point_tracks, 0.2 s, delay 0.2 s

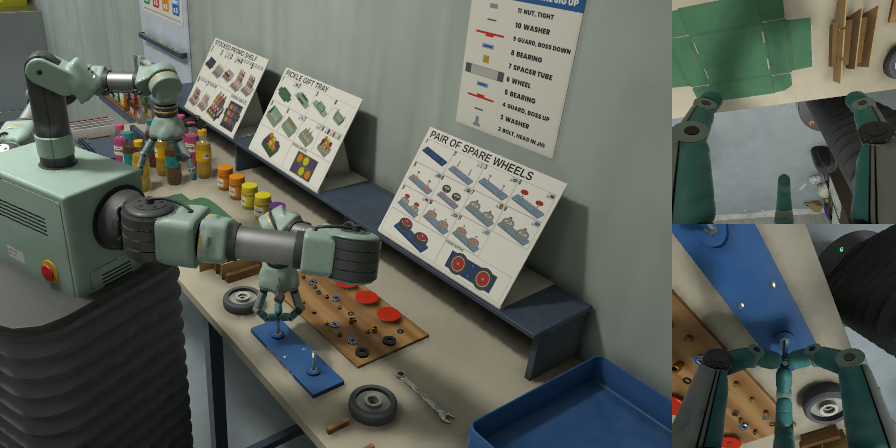R -132 216 1463, -5 89 46, -91 -23 35, 10, tips 0 -12 133, 12 7 133, -11 7 133. L -448 -152 1722, -4 89 46, 84 28 -46, 142, tips 0 82 147, 71 -41 147, -71 -41 147. Base. Camera 923, 4 -89 -46
0: (277.9, 272.5, 1.408)
1: (283.3, 318.7, 1.458)
2: (272.0, 315.1, 1.468)
3: (0.000, -0.012, 0.133)
4: (0.012, 0.007, 0.133)
5: (-0.011, 0.007, 0.133)
10: (166.3, 124.6, 1.667)
11: (191.8, 174.3, 1.684)
12: (148.7, 160.0, 1.759)
13: (0.000, 0.082, 0.147)
14: (0.071, -0.041, 0.147)
15: (-0.071, -0.041, 0.147)
base: (0.000, 0.000, 0.000)

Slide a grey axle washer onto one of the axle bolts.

0: (277.9, 277.2, 1.413)
1: (281.4, 322.4, 1.465)
2: (273.8, 320.0, 1.472)
3: (0.000, -0.009, 0.130)
4: (0.007, 0.004, 0.129)
5: (-0.006, 0.004, 0.129)
10: (166.4, 124.6, 1.667)
11: (191.8, 174.3, 1.684)
12: (148.8, 160.0, 1.759)
